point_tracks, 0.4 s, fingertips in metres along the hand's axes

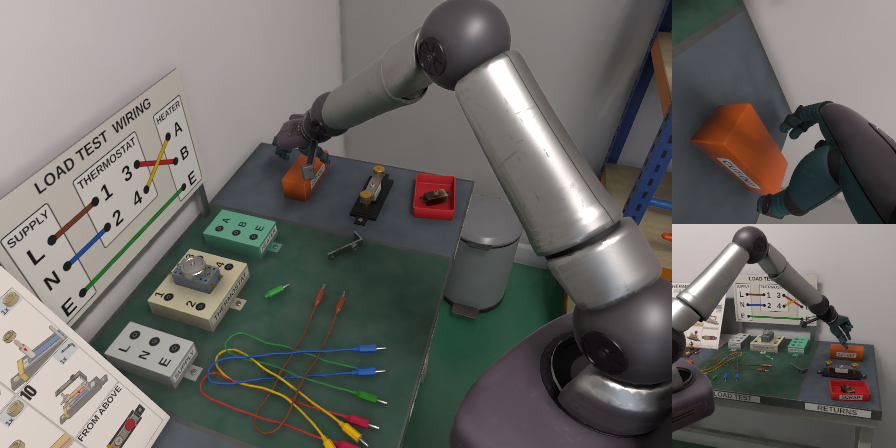R -66 -148 1093, 24 26 94, -93 -22 30, 78, tips 15 0 124, 24 93 125, 6 93 125, -10 40 66, -22 39 59. Camera 696, -4 -74 -67
0: (286.6, 131.9, 0.980)
1: (325.4, 159.3, 1.078)
2: (284.7, 151.5, 1.107)
3 thumb: (0.015, 0.000, 0.124)
4 index: (0.024, 0.093, 0.125)
5 middle: (0.006, 0.093, 0.125)
6 ring: (-0.010, 0.040, 0.066)
7 little: (-0.022, 0.039, 0.059)

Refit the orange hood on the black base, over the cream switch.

0: (285.9, 136.5, 0.986)
1: (324.7, 162.5, 1.085)
2: (284.3, 154.6, 1.114)
3 thumb: (0.015, 0.001, 0.125)
4 index: (0.024, 0.094, 0.126)
6 ring: (-0.010, 0.040, 0.065)
